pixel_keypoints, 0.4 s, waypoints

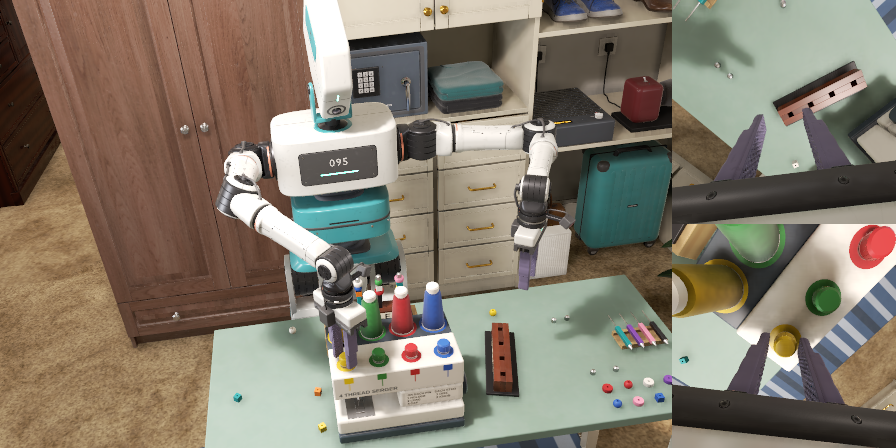R 20 300 1479, 9 84 53, 61 38 -70, 38. L 480 135 1646, 9 84 53, -48 50 -72, 50. Base. Camera 1270, -9 -84 -54

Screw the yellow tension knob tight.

R480578493478633493494651493 L692520500685590500692567500 B500500500
